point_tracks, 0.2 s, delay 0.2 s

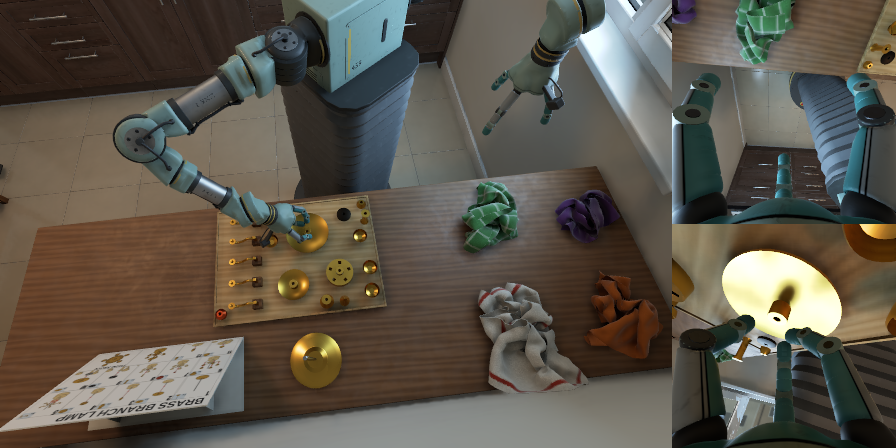R -103 -1 1039, 55 16 82, -33 -86 38, 28, tips 0 -45 147, 9 5 147, -9 5 147. L 414 -270 774, 2 39 92, -75 61 -24, 142, tips 0 82 147, 71 -41 147, -71 -41 147. Base. Camera 1010, -2 -39 -92
0: (276.8, 216.3, 0.940)
1: (305.0, 229.3, 1.030)
2: (300.6, 216.4, 1.048)
3: (0.000, -0.045, 0.147)
4: (0.009, 0.005, 0.147)
5: (-0.009, 0.005, 0.147)
10: (536.2, 68.1, 0.663)
11: (486.9, 128.4, 0.754)
12: (529.2, 92.4, 0.794)
13: (0.000, 0.082, 0.147)
14: (0.071, -0.041, 0.147)
15: (-0.071, -0.041, 0.147)
base: (0.000, 0.000, 0.000)

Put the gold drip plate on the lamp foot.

0: (278.3, 220.8, 0.963)
1: (305.8, 233.1, 1.053)
2: (301.5, 220.5, 1.071)
10: (536.2, 68.2, 0.663)
11: (487.0, 128.5, 0.754)
12: (529.2, 92.5, 0.794)
